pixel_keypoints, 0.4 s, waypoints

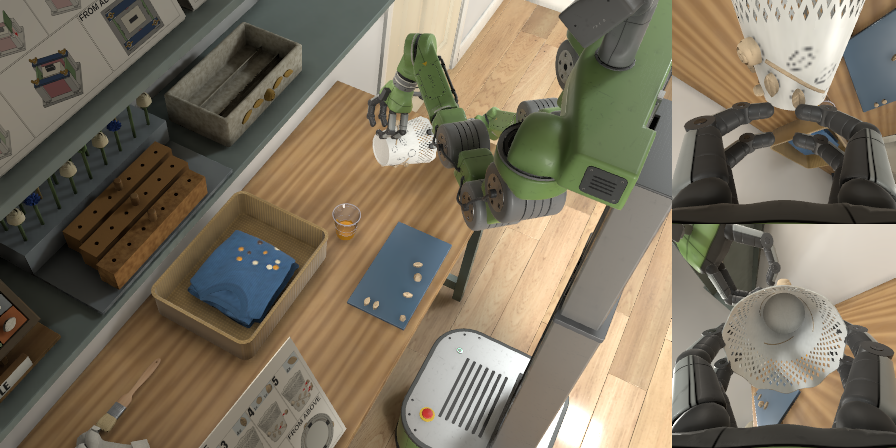R 227 -226 2029, -89 23 -40, -41 -3 91, 112, tips 18 -64 147, 18 64 147, -18 64 147, -18 -62 147. L 115 -241 1946, -34 68 65, 38 73 -56, 20, tips 18 18 130, 18 -18 131, -18 -18 131, -18 18 131. Base. Camera 1606, 3 -62 -78

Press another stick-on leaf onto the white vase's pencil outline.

R619362500594372503571376496t499527503i501458501m501457501r501537501 L562305498546366500541353497t501500501i500499499m500500500r500500500 B500500500
